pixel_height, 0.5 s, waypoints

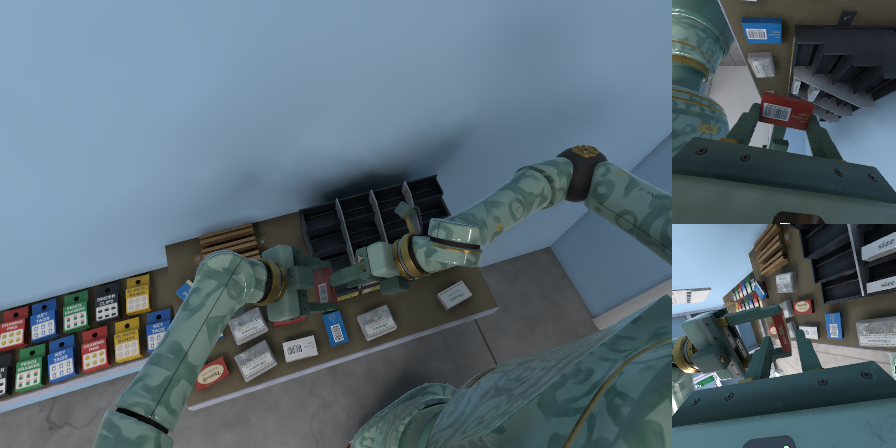R 33 679 267, -72 69 -1, 67 71 21, 32. L 1 699 264, 67 70 23, -16 -16 97, 63. Base. Camera 869, 2 87 48, 100 -3 0

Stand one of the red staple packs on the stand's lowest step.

R330284170503499499500 L325285171500500500498 B500500500
